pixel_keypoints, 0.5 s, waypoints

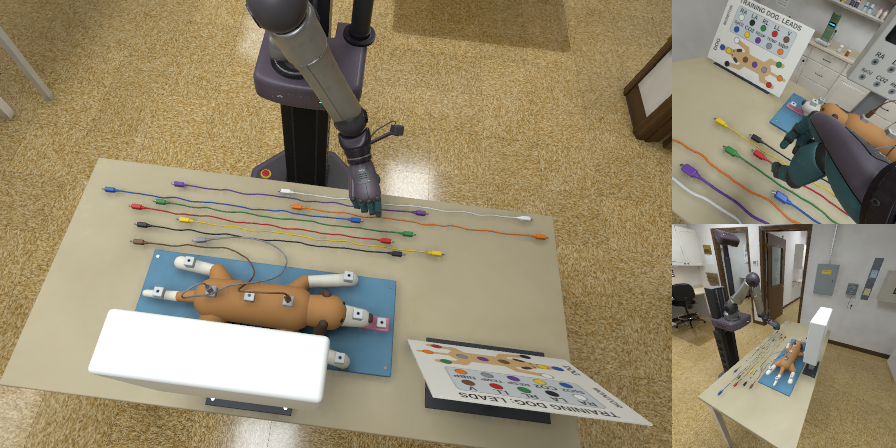R 108 -44 1089, 26 52 81, 4 84 -55, 12, tips 15 27 124, 15 66 125, 6 43 74, -10 40 66, -21 39 60. Base. Camera 1079, 5 -44 -90

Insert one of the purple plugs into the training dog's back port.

R552431582573456563572472567t500499500i500500500m500500499r500500500l500500499 B500500500
